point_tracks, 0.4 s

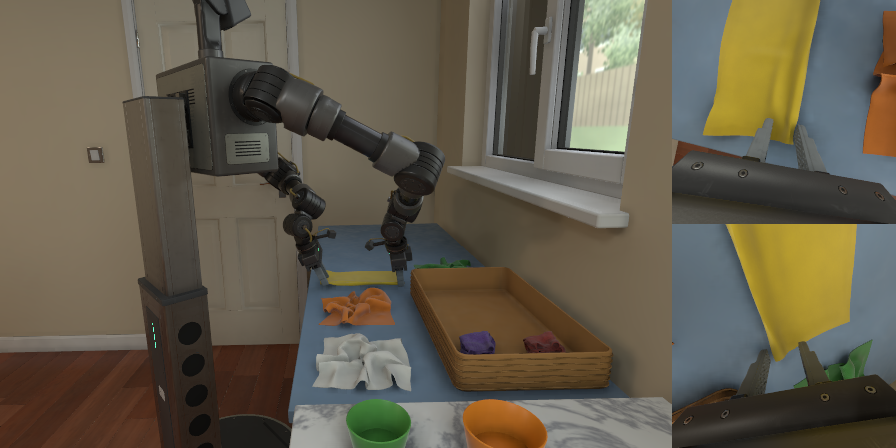R 210 177 1345, 17 83 53, 2 -54 84, 40. L -37 179 1350, 39 84 38, -1 42 -91, 31. Base. Camera 1299, -2 -97 -22
0: (395.6, 247.8, 1.281)
1: (400.0, 283.1, 1.320)
2: (398.0, 271.0, 1.371)
10: (308.5, 247.7, 1.305)
11: (323.5, 281.7, 1.327)
12: (324.0, 273.3, 1.374)
base: (0.000, 0.000, 0.000)

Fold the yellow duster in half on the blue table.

0: (395.9, 248.0, 1.268)
1: (400.5, 284.1, 1.305)
2: (398.2, 271.0, 1.360)
10: (308.3, 248.0, 1.291)
11: (323.4, 283.5, 1.308)
12: (324.1, 272.8, 1.366)
